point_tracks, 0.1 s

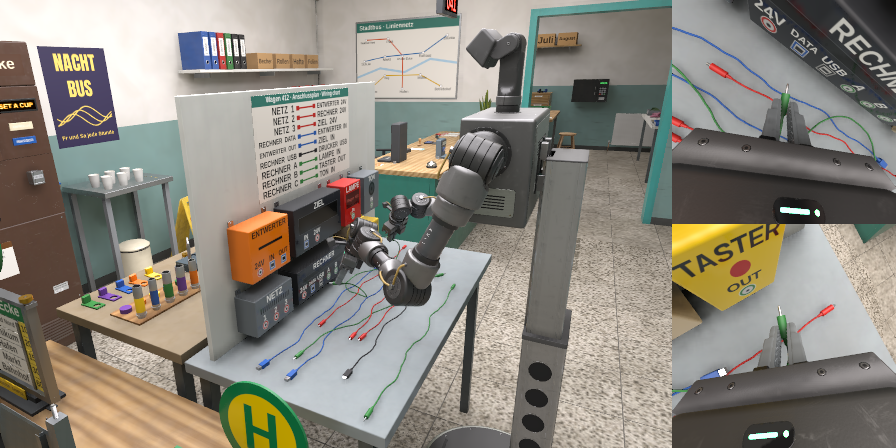R 241 60 1976, -8 62 78, 73 -49 47, 10. L 11 191 1548, -38 81 44, 15 -42 90, 10. Base. Camera 1622, -3 -95 -32
0: (395.3, 219.5, 1.882)
1: (387.8, 238.5, 1.969)
2: (392.5, 235.0, 1.983)
10: (352.0, 251.1, 1.495)
11: (338.8, 276.4, 1.561)
12: (337.5, 281.0, 1.534)
base: (0.000, 0.000, 0.000)

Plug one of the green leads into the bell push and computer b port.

0: (397.6, 218.0, 1.888)
1: (389.9, 236.5, 1.975)
2: (392.4, 233.8, 1.986)
10: (355.1, 247.1, 1.526)
11: (343.4, 271.4, 1.597)
12: (341.7, 274.4, 1.580)
